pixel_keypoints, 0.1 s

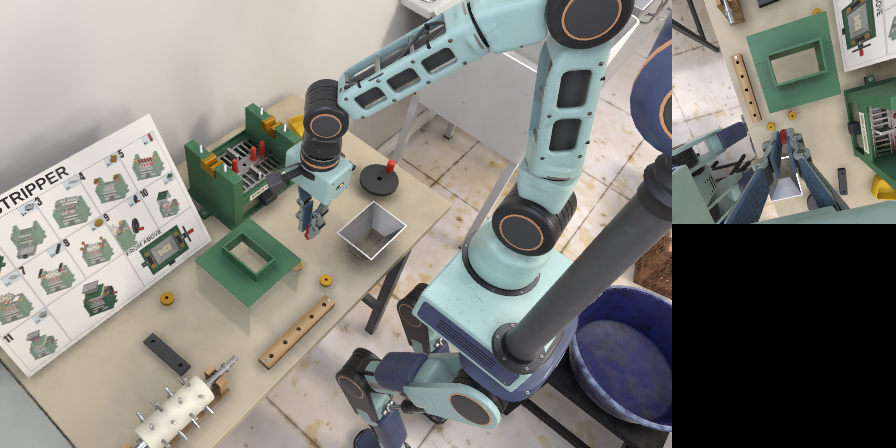R -49 2 1003, -13 59 80, -76 -58 31, 11. Base. Camera 1749, 13 -59 -80

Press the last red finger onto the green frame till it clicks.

R464403522463472522455463519 B500500500
